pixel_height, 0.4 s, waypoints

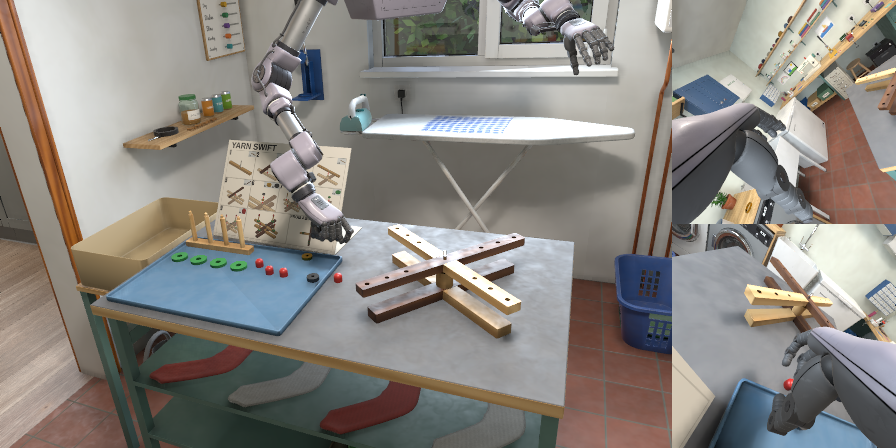R -57 616 1257, 0 100 0, 84 0 -54, 25, tips 15 19 109, 23 74 110, 5 44 74, -11 40 66, -27 37 59. L 655 255 1509, 22 91 -36, 4 36 93, 96, tips 15 12 123, 26 -105 124, 5 -106 125, -16 -106 122, -40 -102 103. Base. Camera 691, -3 41 91, 100 7 0

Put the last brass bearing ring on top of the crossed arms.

R304246042500480500501t500500500i500500500m500500500r500500501l500500500 L583065436500500500500
